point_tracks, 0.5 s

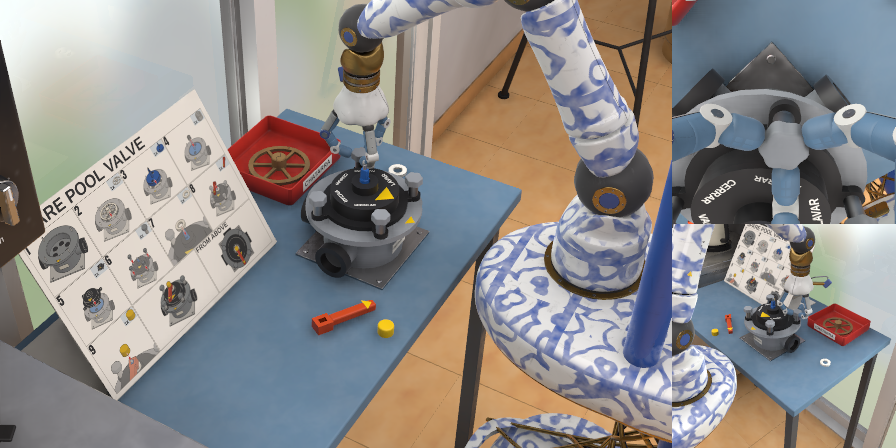R 41 -114 1795, 0 76 65, 98 14 -17, 26, tips 0 -22 132, 18 10 133, -17 11 133. Base. Camera 1195, 0 -76 -64
0: (360.1, 97.8, 1.717)
1: (346.1, 154.8, 1.799)
2: (372.3, 158.3, 1.791)
3: (0.000, -0.022, 0.132)
4: (0.018, 0.010, 0.133)
5: (-0.017, 0.011, 0.133)
base: (0.000, 0.000, 0.000)

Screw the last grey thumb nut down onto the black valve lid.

0: (359.7, 97.5, 1.717)
1: (347.0, 162.1, 1.782)
2: (371.1, 150.5, 1.807)
3: (0.000, -0.025, 0.131)
4: (0.022, 0.012, 0.132)
5: (-0.021, 0.012, 0.133)
